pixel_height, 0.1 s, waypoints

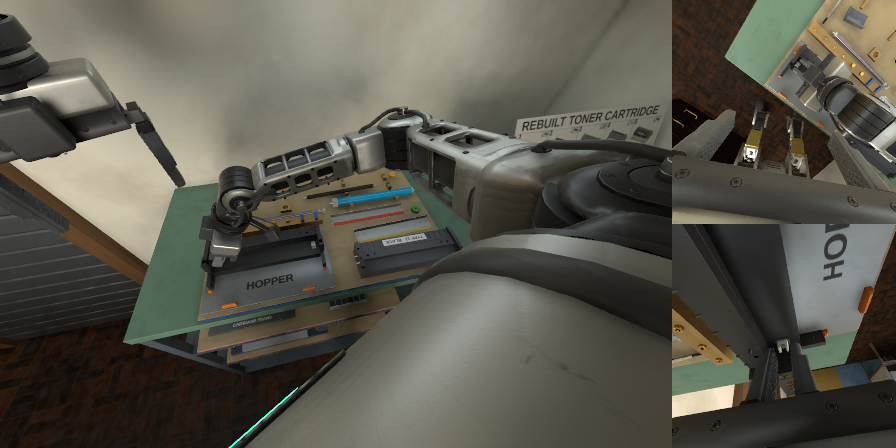R -262 436 257, -49 87 -11, 22 0 -98, 17. L -250 182 188, 0 100 0, 79 0 61, 110. Base. Head -38 51. Camera 499, 0 78 63, 100 0 0

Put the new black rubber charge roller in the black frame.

R228244084500501500500 L119195317 B500500501 E503499
